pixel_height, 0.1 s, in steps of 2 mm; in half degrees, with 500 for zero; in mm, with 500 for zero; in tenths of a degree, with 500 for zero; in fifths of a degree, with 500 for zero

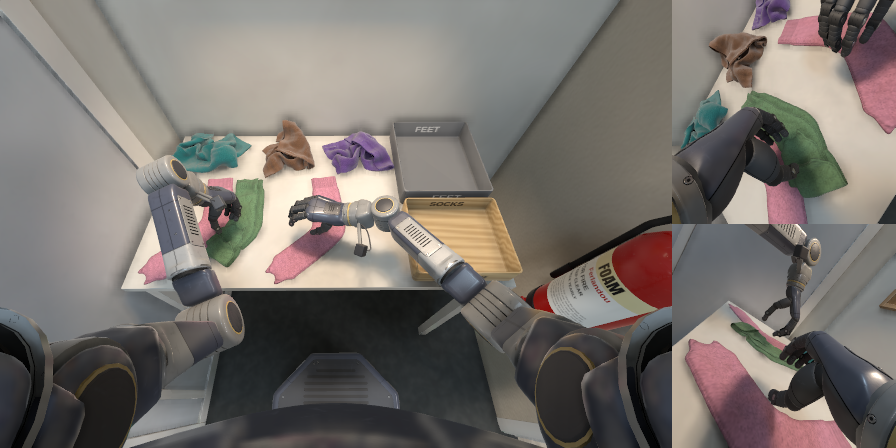R -89 643 391, -56 82 11, -80 -57 17, 50, tips 15 14 125, 21 79 126, 4 79 125, -13 80 122, -27 82 110. L -300 633 396, -13 96 -25, -42 -28 -86, 45, tips 15 -17 125, 21 -77 125, 4 -77 126, -12 -77 122, -28 -79 109. Base. Head 0 58. Camera 1508, 0 85 53, 100 0 0

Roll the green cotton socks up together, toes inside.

R303226432500500500499t500500500m500500500l500500500 L223224440513500493500t500500500i500500500m500500500r500500500l500500500 B500500500
